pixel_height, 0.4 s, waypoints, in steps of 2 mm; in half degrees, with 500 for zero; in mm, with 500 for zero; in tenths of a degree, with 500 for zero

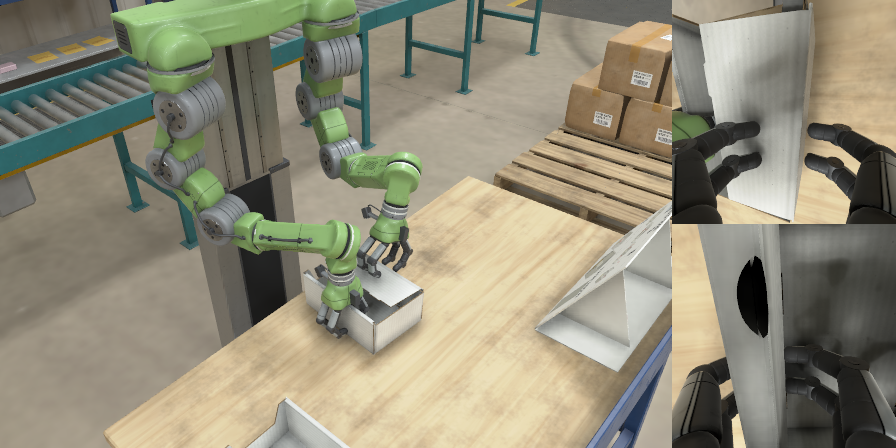R -32 1014 1027, -1 100 0, 76 1 65, 4, tips 18 -14 130, 18 6 130, -18 7 130, -18 -14 130. L 60 930 1124, -21 96 -19, 71 29 64, 46, tips 18 30 130, 18 -31 131, -18 -31 131, -18 30 130. Base. Camera 1839, -3 57 82, 100 5 0

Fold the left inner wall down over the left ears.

R343327411501500499496t501516489i499481488m499479483r499526479 L379278443516501483498t500500500i500502500m500502500r500500500 B500500500
